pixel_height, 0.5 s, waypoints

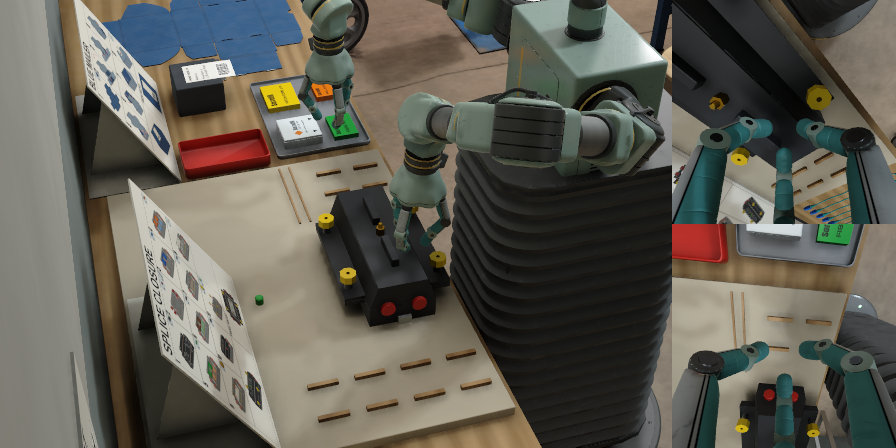R -38 1124 1753, 0 100 0, 99 0 -17, 36, tips 0 -26 146, 23 13 146, -22 14 147. L 103 1146 1389, -9 100 -4, 100 9 1, 29, tips 0 23 146, 19 -11 146, -20 -11 146. Base. Camera 1291, -2 62 78, 100 2 0

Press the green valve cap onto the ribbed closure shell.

R330114167500500499501t500501500i500499500m500500500 L316243148504451495501t500499500i500499501m500499501 B500500500
